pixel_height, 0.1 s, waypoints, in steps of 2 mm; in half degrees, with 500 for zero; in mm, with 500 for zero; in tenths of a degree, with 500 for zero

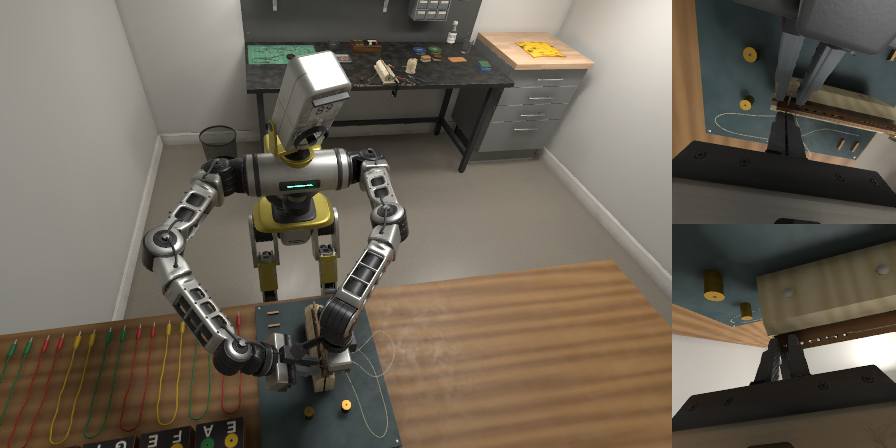R 6 852 354, 80 57 15, -19 1 98, 14. L 48 847 361, 0 100 0, -19 0 98, 1. Base. Camera 1808, 5 72 69, 100 -7 0

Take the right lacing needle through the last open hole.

R314366478499499500500 L330362481500500500499 B500500500
